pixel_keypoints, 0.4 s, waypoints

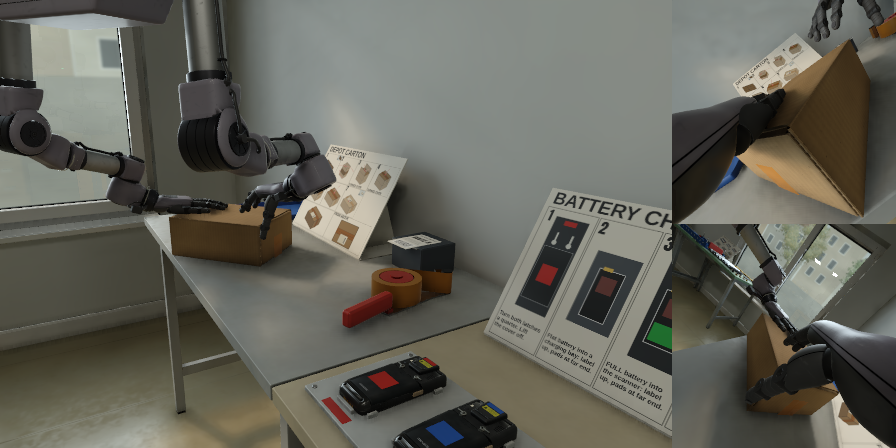R -185 -4 1188, -31 81 50, -68 -55 47, 90, tips 40 7 126, 27 111 122, 5 113 124, -17 114 119, -41 109 99. L -398 19 1370, 42 82 39, -83 52 -19, 29, tips 56 -104 74, 30 -143 97, 5 -153 102, -20 -145 97, -44 -122 85. Base. Camera 434, 1 -96 -26

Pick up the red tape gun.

R441433504443514499416475506t475488499i499492503m500489501r501488503l502491506 L338459499353517500366507499t501501500i499505506m500503504r500502503l500501501 B500500500
